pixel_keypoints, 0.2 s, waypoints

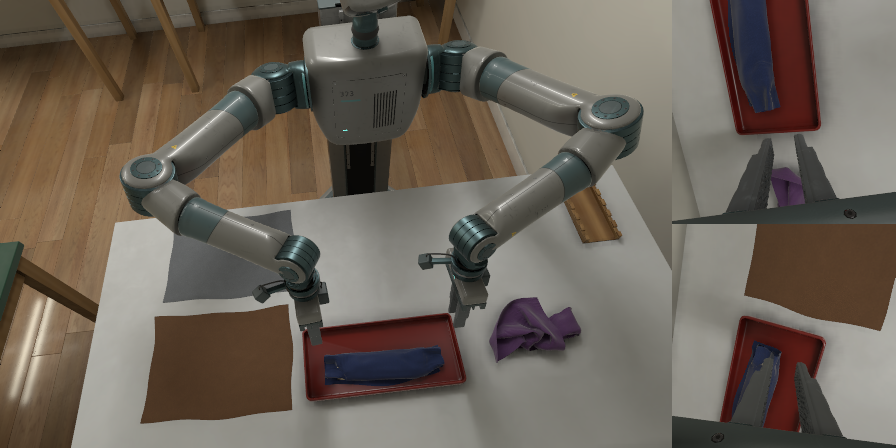R -48 248 959, 9 71 70, -18 -68 71, 29. L 276 209 960, 8 70 71, -9 -70 71, 28. Base. Camera 1934, -6 -51 -86

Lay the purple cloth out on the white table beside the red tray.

R487609488496668491492640490 L639584484627616489634644490 B500500500
